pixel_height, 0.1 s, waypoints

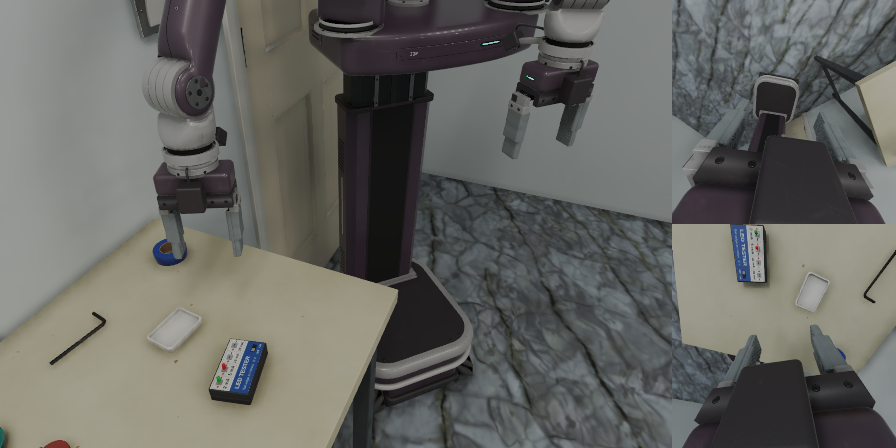R -188 423 503, 0 99 -11, -100 -1 -6, 72. L 310 339 644, 0 100 0, -93 0 -36, 94. Camera 559, -1 61 79, 100 1 0

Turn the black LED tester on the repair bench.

R216277117496510500500 L538141220
